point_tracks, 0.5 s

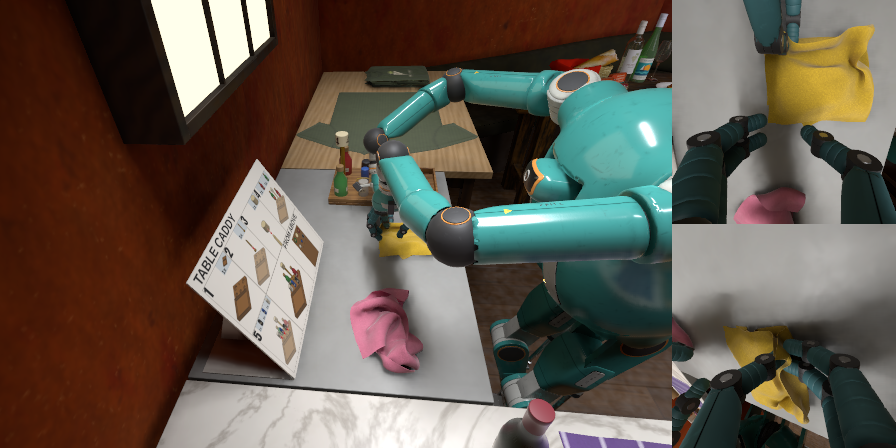R 146 -2 1117, 14 97 17, 20 -20 96, 0, tips 0 -6 145, 12 7 145, -12 5 146. L 139 23 1007, 7 72 69, 99 2 -12, 35, tips 0 27 146, 12 -26 146, -12 -26 146. Base. Camera 711, -4 -79 -61
0: (380.4, 181.0, 1.097)
1: (385.3, 223.0, 1.108)
2: (385.9, 221.7, 1.127)
3: (0.000, -0.006, 0.145)
4: (0.012, 0.007, 0.145)
5: (-0.012, 0.005, 0.146)
10: (390.1, 196.2, 0.924)
11: (399.4, 232.1, 1.003)
12: (377.9, 231.6, 1.010)
13: (0.000, 0.027, 0.146)
14: (0.012, -0.026, 0.146)
15: (-0.012, -0.026, 0.146)
base: (0.000, 0.000, 0.000)

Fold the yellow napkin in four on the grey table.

0: (380.4, 181.0, 1.097)
1: (385.4, 223.0, 1.108)
2: (385.9, 221.7, 1.127)
3: (0.000, 0.008, 0.138)
4: (0.012, 0.000, 0.142)
5: (-0.012, -0.007, 0.141)
10: (390.8, 201.4, 0.941)
11: (398.5, 238.2, 1.015)
12: (379.3, 237.6, 1.021)
13: (0.000, 0.024, 0.145)
14: (0.012, -0.023, 0.146)
15: (-0.012, -0.023, 0.146)
